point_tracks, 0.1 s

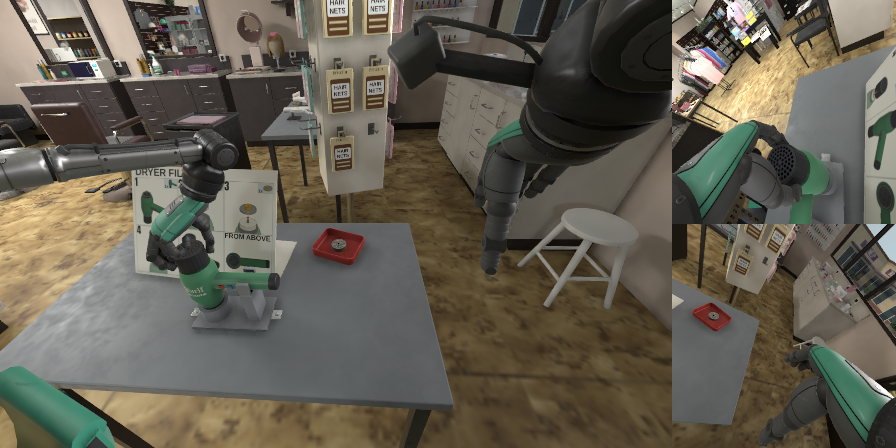R 167 2 297, 5 81 59, 37 -56 74, 96, tips 15 -12 123, 21 106 124, 4 106 125, -13 107 122, -28 104 102. L -290 61 535, 5 81 59, 84 -35 41, 56, tips 16 -11 124, 23 -82 125, 7 -82 125, -10 -40 66, -21 -39 60. Base. Camera 541, -5 -81 -59
0: (527.0, 110.0, 0.226)
1: (489.5, 259.5, 0.254)
2: (484.6, 198.5, 0.340)
3: (0.015, -0.012, 0.123)
4: (0.021, 0.106, 0.124)
5: (0.004, 0.106, 0.125)
6: (-0.013, 0.107, 0.122)
7: (-0.028, 0.104, 0.102)
10: (163.7, 202.3, 0.464)
11: (209.0, 246.5, 0.550)
12: (168.2, 261.6, 0.519)
13: (0.016, -0.011, 0.124)
14: (0.023, -0.082, 0.125)
15: (0.007, -0.082, 0.125)
16: (-0.010, -0.040, 0.066)
17: (-0.021, -0.039, 0.060)
base: (0.000, 0.000, 0.000)

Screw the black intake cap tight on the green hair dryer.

0: (527.2, 110.0, 0.226)
1: (489.6, 259.6, 0.254)
2: (484.7, 198.5, 0.340)
10: (163.9, 202.4, 0.465)
11: (207.8, 247.3, 0.549)
12: (169.8, 260.9, 0.521)
13: (0.015, -0.010, 0.124)
14: (0.023, -0.077, 0.125)
15: (0.007, -0.077, 0.125)
